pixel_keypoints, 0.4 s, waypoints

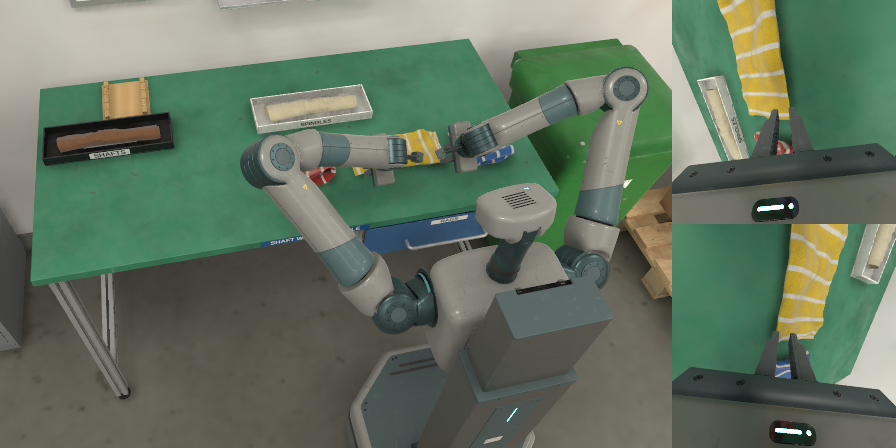R 310 -197 1783, -18 4 98, -16 -99 1, 18. L 89 -158 1739, -17 4 98, 17 99 -1, 18. Base. Camera 2195, 5 -60 -80

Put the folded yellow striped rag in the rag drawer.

R618362489606395487600370490 L529383482522414481519390485 B500500500
